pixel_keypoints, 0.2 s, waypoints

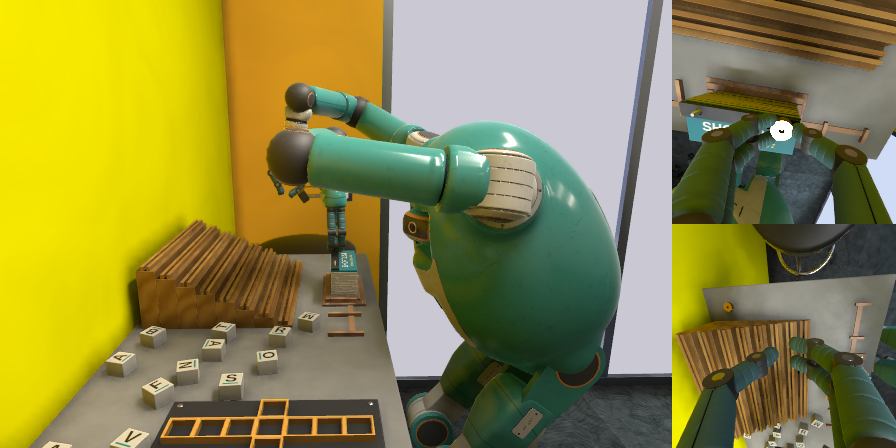R -127 -88 1221, -16 96 24, 99 15 5, 11, tips 0 -15 145, 12 13 146, -12 14 146. L -3 46 1112, 1 97 24, -13 -23 96, 15, tips 0 16 145, 12 -16 146, -12 -16 146. Base. Camera 414, -1 -97 -24

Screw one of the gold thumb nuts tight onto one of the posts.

R457379500t500501500i500499500m500500500 L497454499499527492497531505t500488495i500506497m500507497 B500500500
